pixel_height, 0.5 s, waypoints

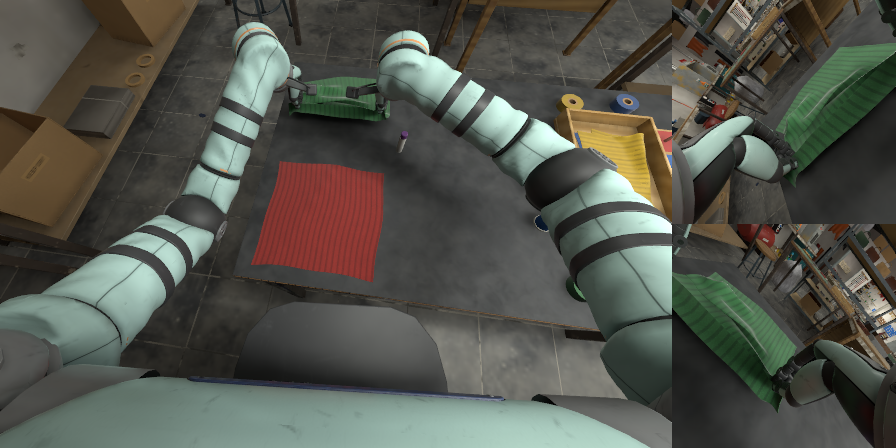R 99 448 460, 0 100 0, 12 0 99, 0, tips 13 37 102, 18 43 105, 3 45 103. L -100 448 482, 0 100 0, -11 0 -99, 0, tips 14 -35 103, 18 -45 106, 3 -44 103. Base. Camera 494, -1 94 35, 100 1 0

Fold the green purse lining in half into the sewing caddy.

R381097074500500500500t504526484i497477487m501493496 L295091074500500500500t503469482i498526486m501509496 B500500500
